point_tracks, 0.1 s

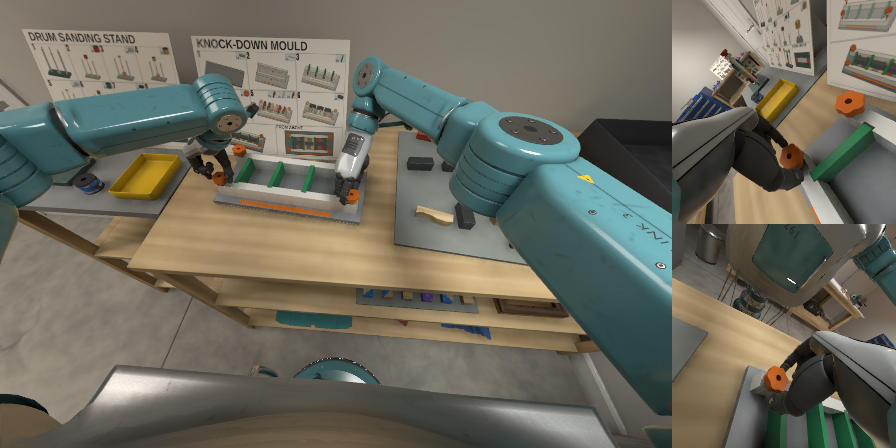R 33 -72 524, 0 56 83, -52 70 -49, 24, tips 15 20 124, 15 74 125, 6 43 74. L -291 -117 555, -1 57 82, 97 19 -13, 24, tips 15 -20 124, 15 -74 125, 6 -44 74. Base. Camera 1289, 0 -57 -82
0: (352.9, 149.1, 0.425)
1: (353.8, 186.2, 0.535)
2: (344.6, 198.2, 0.513)
3: (0.015, 0.020, 0.124)
4: (0.015, 0.074, 0.125)
5: (0.006, 0.043, 0.074)
10: (192.2, 131.6, 0.456)
11: (225.5, 177.1, 0.552)
12: (209.2, 174.1, 0.557)
13: (0.015, -0.020, 0.124)
14: (0.015, -0.074, 0.125)
15: (0.006, -0.044, 0.074)
base: (0.000, 0.000, 0.000)

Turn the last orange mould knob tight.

0: (352.8, 149.3, 0.424)
1: (353.6, 186.4, 0.534)
2: (344.8, 198.1, 0.513)
3: (0.015, 0.022, 0.124)
4: (0.015, 0.071, 0.125)
10: (192.1, 131.6, 0.456)
11: (224.8, 177.0, 0.552)
12: (209.6, 174.2, 0.557)
13: (0.015, -0.023, 0.124)
14: (0.015, -0.071, 0.125)
15: (0.006, -0.044, 0.075)
